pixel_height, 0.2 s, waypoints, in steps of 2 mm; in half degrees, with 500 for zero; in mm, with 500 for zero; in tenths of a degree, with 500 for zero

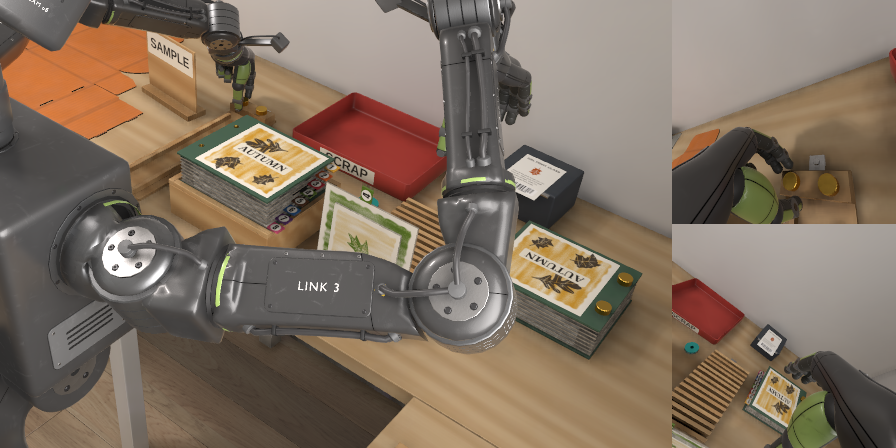R 202 528 880, -1 100 1, 60 0 80, 96, tips 15 -12 123, 21 106 124, 4 106 125, -13 107 122, -28 104 102. L -125 817 1422, 0 100 0, -12 0 -99, 33, tips 15 -23 125, 24 -70 125, 6 -73 124, -10 -41 63, -22 -40 56. Base. Camera 1632, 4 62 79, 100 -7 0

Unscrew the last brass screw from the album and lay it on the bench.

R468126553500500501500t500500500 L240095410499499500501t500500499i501499500m500499502r500500502l500500502 B500500500
